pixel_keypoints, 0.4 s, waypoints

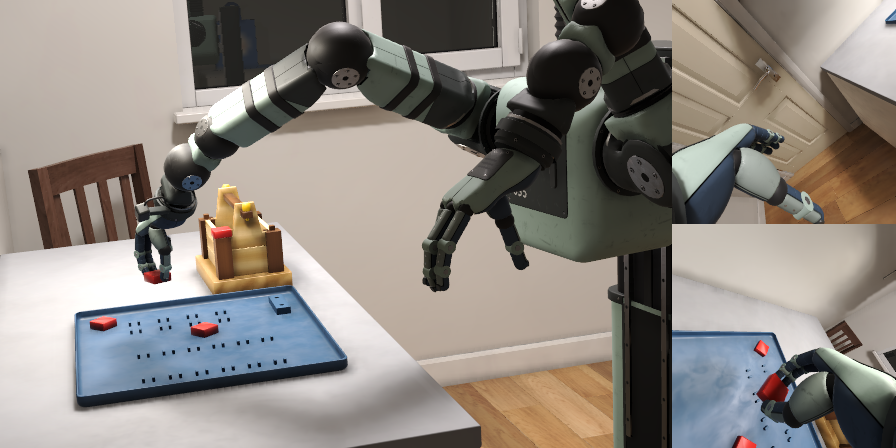R -282 76 1765, 6 97 23, -65 -14 75, 27, tips 13 19 104, 20 58 105, 5 58 105, -8 34 51. L 136 43 1081, 7 97 22, 91 -15 39, 81, tips 13 10 103, 18 -89 104, 3 -89 105, -11 -90 102. Base. Camera 554, -7 -97 -22

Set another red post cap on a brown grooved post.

R333375534344486536336482531t502521494i499489497m500490497r500501497 L634382500 B500500500
